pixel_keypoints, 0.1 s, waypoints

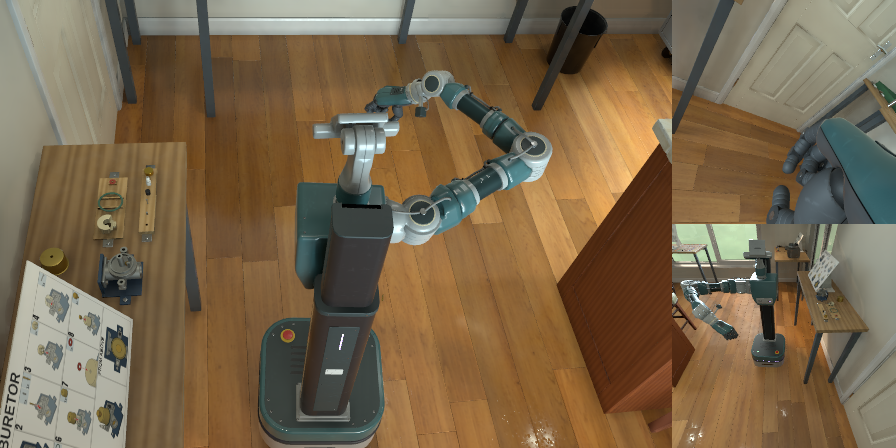R 126 -299 1883, -24 54 81, -93 -37 -4, 5, tips 17 32 107, 18 61 107, 7 43 74, -10 40 66, -22 39 59. Base. Camera 2193, 9 -58 -81

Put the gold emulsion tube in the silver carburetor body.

R552319519542363518537359519t500501499i500500500m500500500r499502499l500500500 B500500500
